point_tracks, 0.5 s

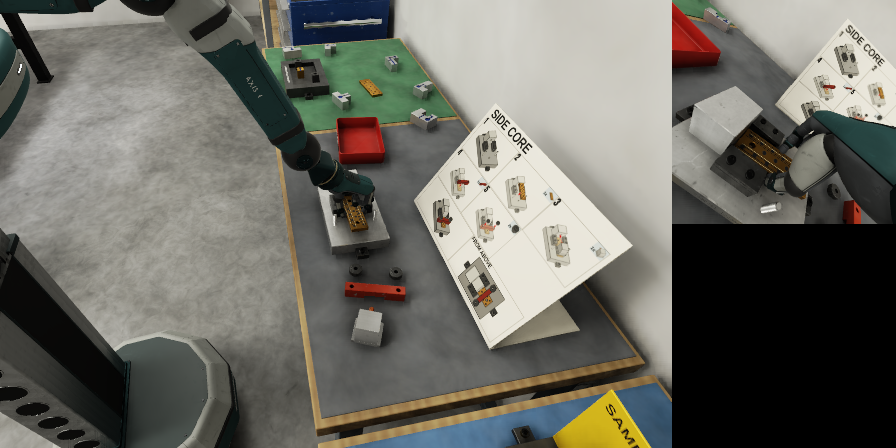R 45 -31 940, 1 65 76, 98 -14 11, 22, tips 15 20 124, 16 69 125, 6 45 63. Base. Camera 710, 0 -69 -72
0: (355.5, 171.5, 0.849)
1: (345.3, 211.1, 0.938)
2: (362.6, 208.6, 0.942)
3: (0.015, 0.020, 0.124)
4: (0.016, 0.069, 0.125)
5: (0.006, 0.045, 0.063)
base: (0.000, 0.000, 0.000)

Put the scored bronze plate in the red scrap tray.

0: (355.4, 167.4, 0.838)
1: (348.3, 206.7, 0.928)
2: (359.5, 205.3, 0.931)
3: (0.017, 0.039, 0.120)
4: (0.018, 0.052, 0.120)
